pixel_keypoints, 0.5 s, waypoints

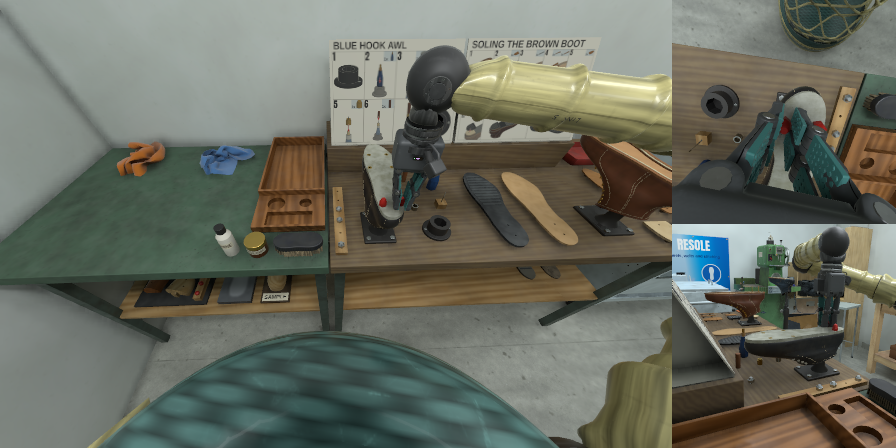R 151 -61 510, 0 67 75, -99 -8 7, 12. Camera 501, 0 -66 -75

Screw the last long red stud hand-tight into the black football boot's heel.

R579387501567463491563455510
